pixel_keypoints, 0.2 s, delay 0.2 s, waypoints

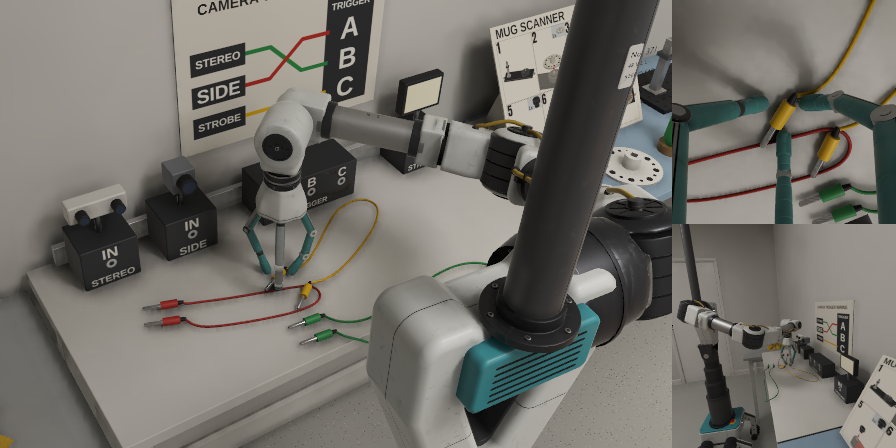R -99 87 1419, -7 77 64, 88 35 -33, 34, tips 0 -23 200, 20 11 199, -20 11 200. Camera 995, 7 -76 -64

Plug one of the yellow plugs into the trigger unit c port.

R446496499433567499457582500t500503500i498499500m502499500
